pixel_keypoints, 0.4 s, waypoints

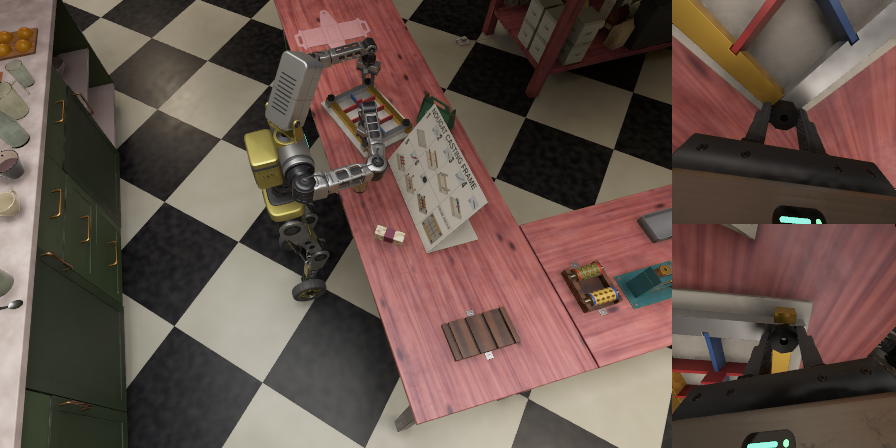R 146 -381 1988, 3 49 87, -65 67 -35, 35. L 163 -727 2184, 3 49 87, -90 -36 24, 35. Base. Camera 2547, -3 -49 -87

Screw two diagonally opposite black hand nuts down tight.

R531349501535370502526383499 L531257500525284501537289500 B500500500
